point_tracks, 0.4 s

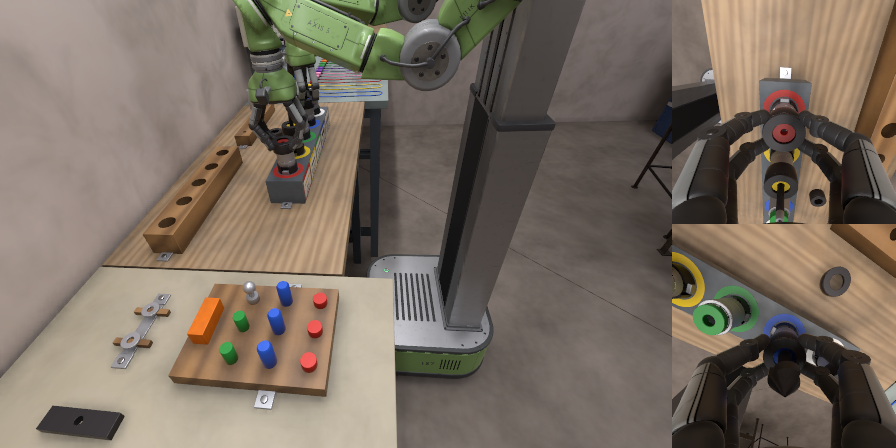R -88 -353 917, 7 77 64, -40 -56 72, 30, tips 19 -22 146, 18 24 146, -18 25 146, -18 -23 146. L -117 -183 717, 7 77 64, -99 0 12, 31, tips 19 23 146, 18 -24 146, -18 -23 146, -18 24 146. Base. Camera 1304, -7 -77 -64
0: (297.7, 50.8, 0.840)
1: (306.9, 100.4, 0.899)
2: (301.1, 95.4, 0.935)
3: (0.019, -0.022, 0.146)
4: (0.018, 0.024, 0.146)
5: (-0.018, 0.025, 0.146)
6: (-0.018, -0.023, 0.146)
10: (271.0, 83.2, 0.641)
11: (270.7, 140.2, 0.720)
12: (293.0, 139.6, 0.714)
13: (0.019, 0.023, 0.146)
14: (0.018, -0.024, 0.146)
15: (-0.018, -0.023, 0.146)
16: (-0.018, 0.024, 0.146)
base: (0.000, 0.000, 0.000)

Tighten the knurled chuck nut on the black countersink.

0: (297.8, 50.5, 0.840)
1: (306.0, 99.4, 0.903)
2: (302.0, 95.9, 0.929)
3: (0.018, -0.008, 0.140)
4: (0.018, 0.003, 0.138)
5: (-0.018, 0.003, 0.138)
6: (-0.018, -0.003, 0.138)
10: (271.3, 83.0, 0.641)
11: (276.9, 137.5, 0.728)
12: (286.6, 142.1, 0.707)
13: (0.019, 0.008, 0.140)
14: (0.018, -0.002, 0.137)
15: (-0.018, -0.002, 0.138)
16: (-0.018, 0.001, 0.137)
